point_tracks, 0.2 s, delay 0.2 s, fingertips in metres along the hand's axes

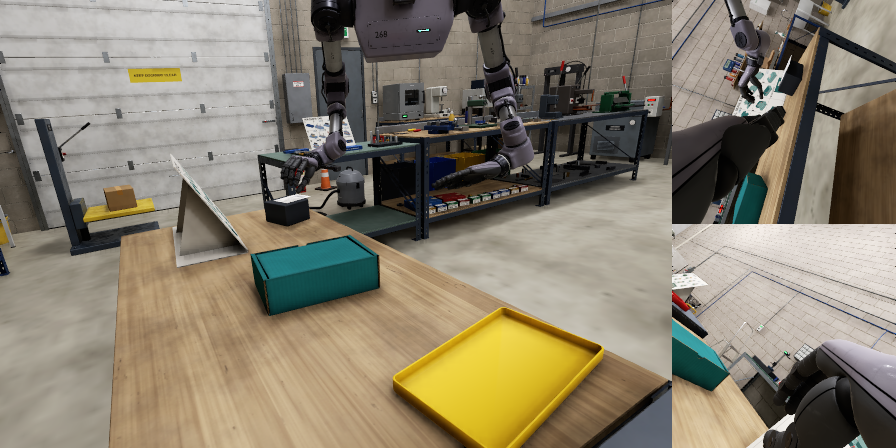R -123 -120 1167, -32 86 -39, -22 -47 -86, 24, tips 15 27 124, 22 67 125, 5 67 125, -12 66 122, -32 68 110. L 398 -69 1137, -34 93 -17, 93 30 -20, 29, tips 55 -104 74, 30 -142 99, 5 -153 102, -20 -144 98, -44 -122 85. Base. Camera 378, -7 -95 -30
0: (309.1, 154.7, 1.214)
1: (298.0, 188.7, 1.186)
2: (293.7, 180.9, 1.149)
3 thumb: (0.015, 0.027, 0.124)
4 index: (0.022, 0.067, 0.125)
5 middle: (0.005, 0.067, 0.125)
6 ring: (-0.012, 0.066, 0.122)
7 little: (-0.032, 0.068, 0.110)
10: (475.7, 165.3, 1.157)
11: (473.0, 202.9, 1.132)
12: (457.0, 198.2, 1.141)
13 thumb: (0.055, -0.104, 0.074)
14 index: (0.030, -0.142, 0.099)
15 middle: (0.005, -0.153, 0.102)
16 ring: (-0.020, -0.144, 0.098)
17 little: (-0.044, -0.122, 0.085)
base: (0.000, 0.000, 0.000)

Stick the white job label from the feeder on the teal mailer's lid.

0: (314.4, 156.9, 1.275)
1: (301.1, 187.6, 1.241)
2: (295.1, 178.9, 1.209)
6 ring: (-0.013, 0.066, 0.122)
10: (475.7, 165.3, 1.157)
11: (472.8, 202.8, 1.132)
12: (457.2, 198.3, 1.141)
14 index: (0.030, -0.141, 0.100)
16 ring: (-0.020, -0.145, 0.097)
17 little: (-0.044, -0.122, 0.086)
